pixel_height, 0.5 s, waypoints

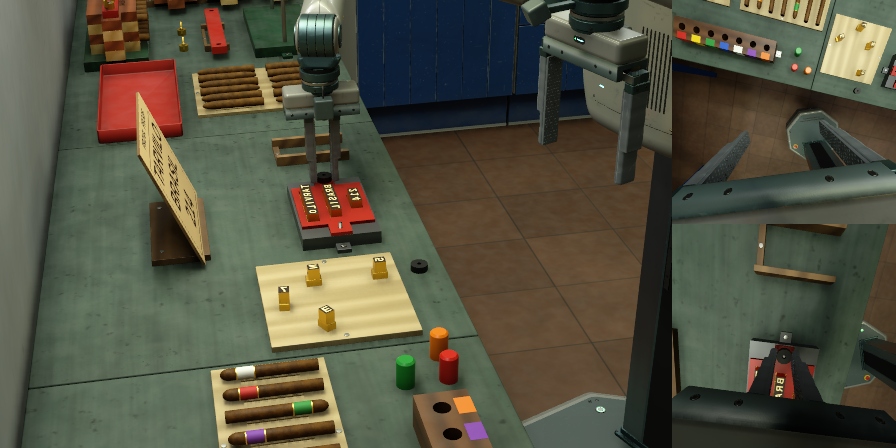R -46 877 1804, 1 100 0, 99 -1 15, 27. L 293 595 1266, 0 100 0, -51 0 86, 128. Base. Camera 921, -1 48 88, 100 3 0

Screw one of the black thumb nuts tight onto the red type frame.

R323173044500477500515 L584152325 B500500500
